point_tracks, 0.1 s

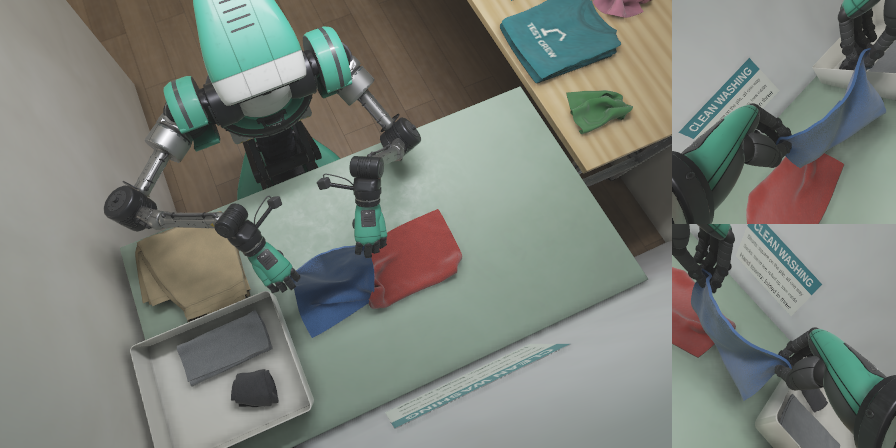R -117 134 1011, 18 45 88, 66 61 -44, 0, tips 19 46 122, 24 59 127, 4 51 124, -12 48 122, -27 51 109. L 66 60 1028, 3 51 86, -5 -86 51, 0, tips 17 -47 121, 25 -56 126, 4 -53 125, -13 -48 121, -28 -50 109. Base. Camera 1206, -2 -29 -96
0: (274.2, 258.3, 0.906)
1: (286.6, 273.1, 1.016)
2: (291.4, 278.4, 1.007)
3: (0.019, 0.046, 0.122)
4: (0.024, 0.059, 0.127)
5: (0.004, 0.051, 0.124)
6: (-0.012, 0.048, 0.122)
7: (-0.027, 0.051, 0.109)
10: (362.3, 222.6, 0.925)
11: (360.5, 242.9, 1.033)
12: (361.1, 249.8, 1.023)
13: (0.017, -0.047, 0.121)
14: (0.025, -0.056, 0.126)
15: (0.004, -0.053, 0.125)
16: (-0.013, -0.048, 0.121)
17: (-0.028, -0.050, 0.109)
base: (0.000, 0.000, 0.000)

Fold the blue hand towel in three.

0: (273.8, 255.1, 0.920)
1: (285.0, 268.8, 1.031)
2: (289.8, 274.1, 1.023)
3: (0.020, 0.073, 0.107)
4: (0.020, 0.036, 0.117)
5: (0.005, 0.045, 0.120)
6: (-0.012, 0.049, 0.122)
7: (-0.027, 0.052, 0.109)
10: (359.5, 220.1, 0.938)
11: (357.9, 239.1, 1.048)
12: (358.6, 246.0, 1.039)
13: (0.020, -0.071, 0.107)
14: (0.019, -0.034, 0.116)
15: (0.005, -0.044, 0.120)
